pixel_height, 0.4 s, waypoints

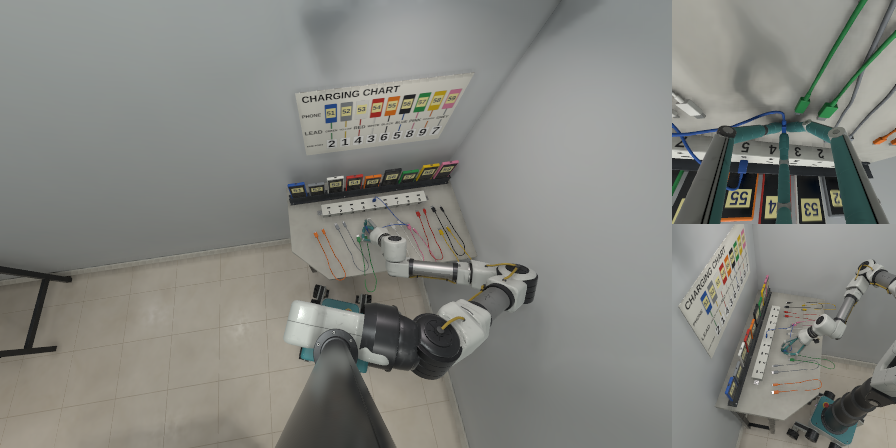R 135 1084 406, -24 79 57, -95 -30 3, 6, tips 0 -9 199, 8 5 199, -9 5 199. Base. Camera 1098, 0 93 36, 100 0 0

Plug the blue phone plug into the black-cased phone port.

R366225030500500500494t500504499i494496498m506497498 B500500500
